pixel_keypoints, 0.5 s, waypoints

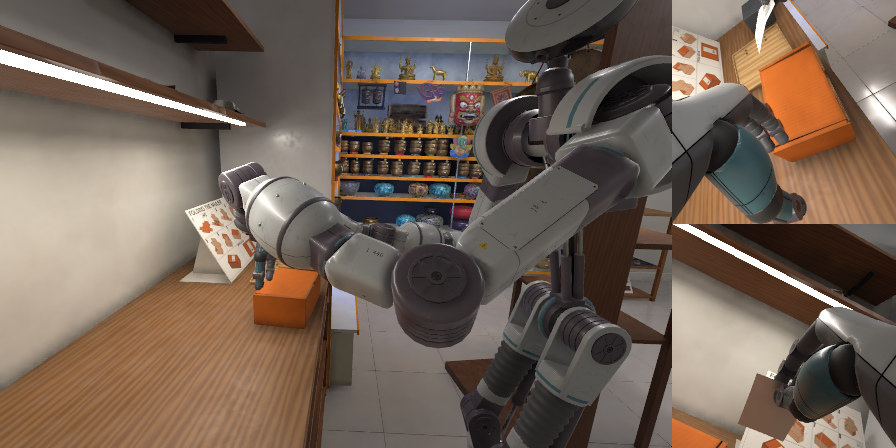R -79 38 1101, -91 42 -3, -41 -89 -17, 0, tips 21 53 151, 29 68 153, 6 68 154. L -184 134 804, -3 100 5, 4 5 -100, 69, tips 21 -13 153, 30 -102 155, 6 -103 155. Base. Camera 1316, 3 -98 -22

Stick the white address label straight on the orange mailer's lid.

R502502408470533408466520406t501510496i500492497m500496498 L428507500423585495431573504t501500499i500499500m500501500 B499500500
